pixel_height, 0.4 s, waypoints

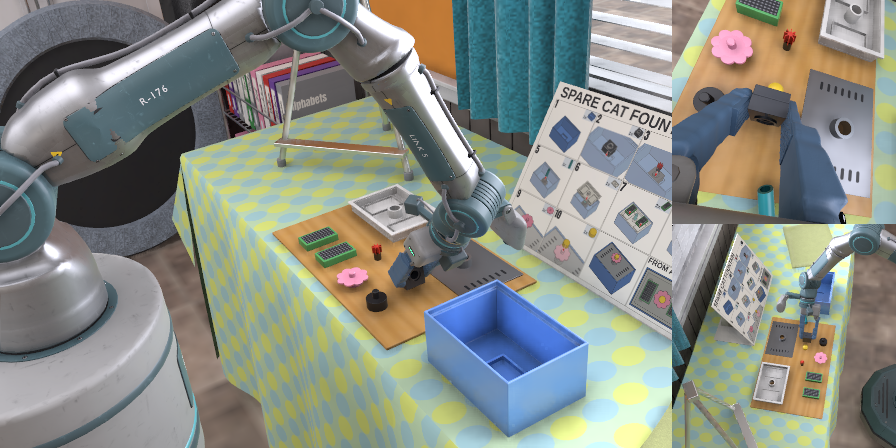R 59 681 1034, -29 77 57, 89 0 46, 37. Camera 726, -6 49 87, 99 13 0

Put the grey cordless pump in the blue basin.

R421265050469499484490
